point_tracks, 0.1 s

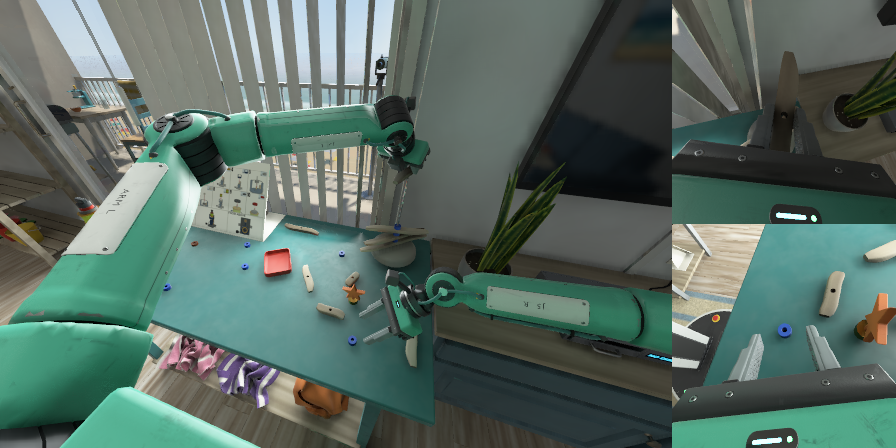R 76 250 544, -72 58 38, -8 -61 79, 52. L 204 -156 620, 46 21 86, 77 40 -51, 24. Base. Head 17 36. Camera 598, -1 -79 -61
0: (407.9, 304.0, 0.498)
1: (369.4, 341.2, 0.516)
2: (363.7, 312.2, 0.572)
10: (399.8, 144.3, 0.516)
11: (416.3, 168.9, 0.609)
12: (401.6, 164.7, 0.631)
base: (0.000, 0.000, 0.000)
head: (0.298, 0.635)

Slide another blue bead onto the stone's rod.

0: (408.0, 304.1, 0.497)
1: (369.4, 341.3, 0.515)
2: (363.8, 312.3, 0.572)
10: (398.9, 145.5, 0.522)
11: (411.4, 168.4, 0.620)
12: (404.7, 166.5, 0.630)
